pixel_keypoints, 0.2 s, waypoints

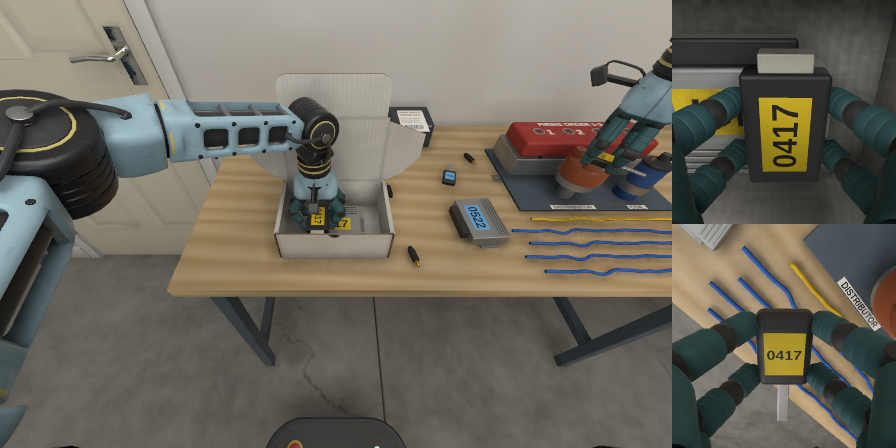R 468 -119 480, 0 64 77, 66 -58 48, 27, tips 19 -21 130, 19 22 131, -19 22 131, -19 -22 131. L -39 -14 602, 0 64 77, -100 -1 0, 42, tips 19 29 131, 19 -28 130, -19 -28 130, -19 29 131. Base. Head 0 50. Camera 496, 0 -64 -77

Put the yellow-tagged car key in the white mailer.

R818294503756405509758392496t500520492i500468485m500468484r500531486 L478426500471489500493489500t500490498i500517495m500517495r500482495 B500500500
